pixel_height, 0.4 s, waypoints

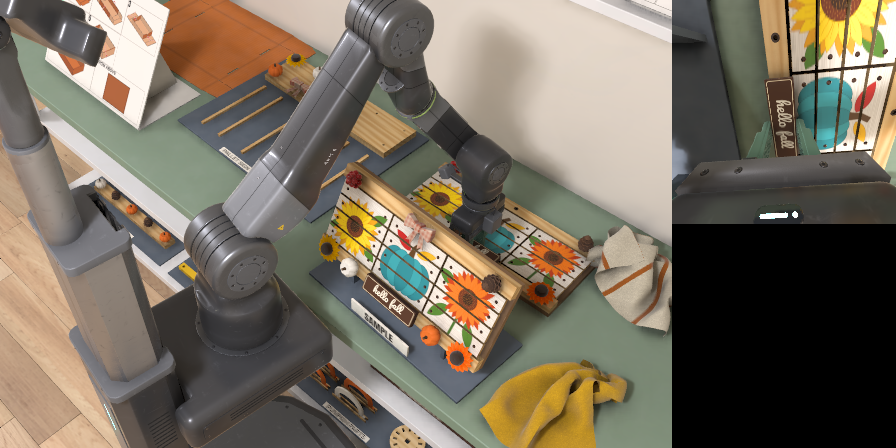R 250 1185 1039, 1 100 0, 70 0 72, 33. Base. Camera 1229, -1 73 68, 100 2 0

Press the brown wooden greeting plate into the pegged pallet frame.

R471246040500500500467 B500500500
